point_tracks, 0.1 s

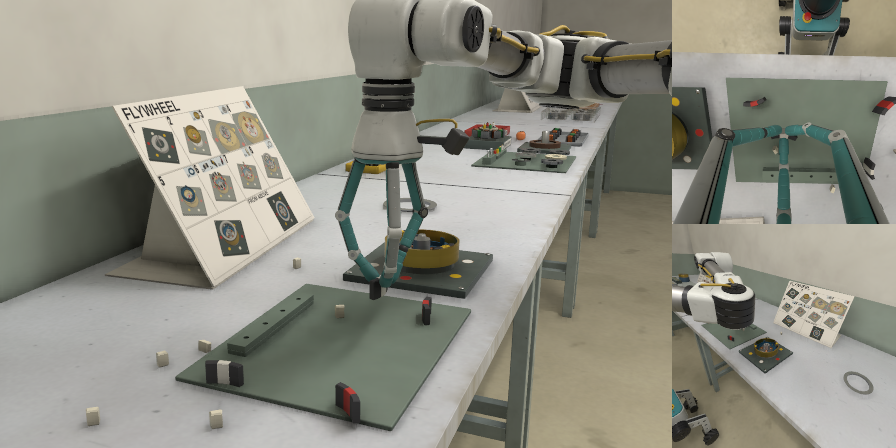R 59 63 845, 0 96 27, -80 16 -58, 7, tips 0 -10 199, 7 4 199, -10 6 199. Base. Camera 356, 0 -96 -26
0: (385.3, 178.6, 0.813)
1: (391.6, 272.6, 0.853)
2: (374.6, 277.2, 0.837)
3: (0.000, -0.010, 0.199)
4: (0.007, 0.004, 0.199)
5: (-0.010, 0.006, 0.199)
base: (0.000, 0.000, 0.000)

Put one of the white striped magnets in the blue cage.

0: (398.6, 162.9, 0.846)
1: (402.3, 254.6, 0.885)
2: (391.4, 257.9, 0.872)
3: (0.000, -0.009, 0.198)
4: (0.004, 0.005, 0.198)
5: (-0.004, 0.002, 0.196)
